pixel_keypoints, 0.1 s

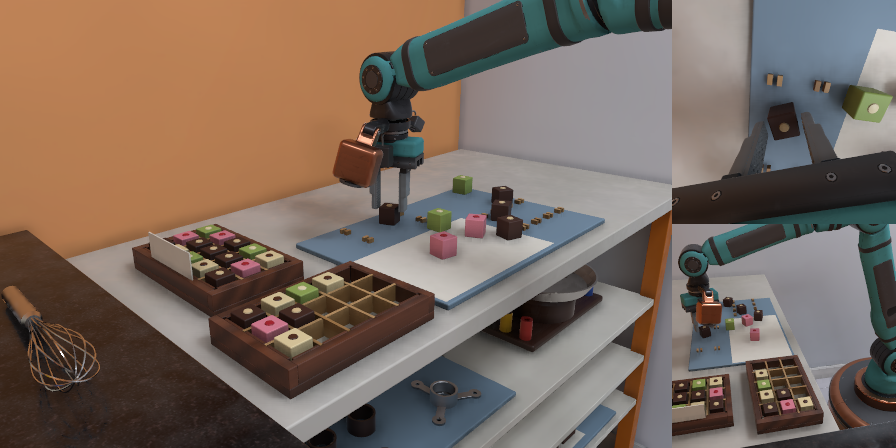R 97 -38 1057, 2 94 34, 90 13 -42, 41. Camera 371, -3 -94 -34

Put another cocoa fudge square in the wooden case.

R553371500539466499567471501
